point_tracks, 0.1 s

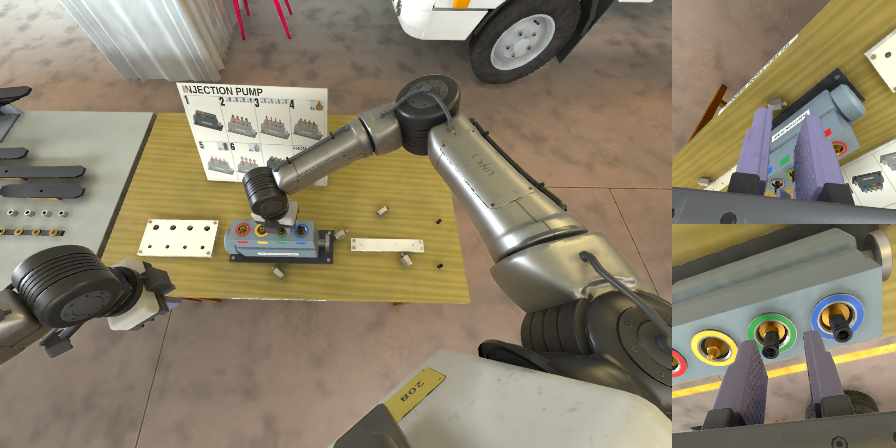R -140 1 640, -1 37 93, 99 13 -4, 30. L -318 138 453, 0 38 93, -56 -77 31, 20. Base. Camera 791, 0 -38 -93
0: (270.7, 202.9, 0.529)
1: (272.2, 222.3, 0.641)
2: (290.9, 224.8, 0.639)
10: (108.1, 289.3, 0.342)
11: (160.0, 288.1, 0.459)
12: (167.3, 306.8, 0.447)
base: (0.000, 0.000, 0.000)

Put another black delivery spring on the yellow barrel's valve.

0: (293.3, 195.4, 0.519)
1: (285.4, 215.8, 0.632)
2: (315.5, 219.8, 0.628)
10: (109.1, 289.2, 0.342)
11: (160.8, 288.0, 0.460)
12: (168.1, 306.7, 0.447)
